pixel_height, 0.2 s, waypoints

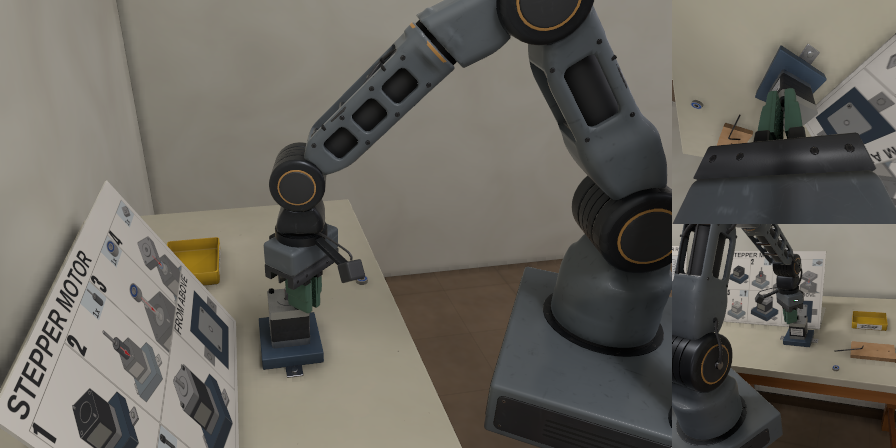R -48 460 644, 0 100 0, -62 0 -78, 7. Base. Camera 560, 0 47 88, 100 1 0

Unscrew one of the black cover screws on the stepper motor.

R303297100499456500515 B500500500
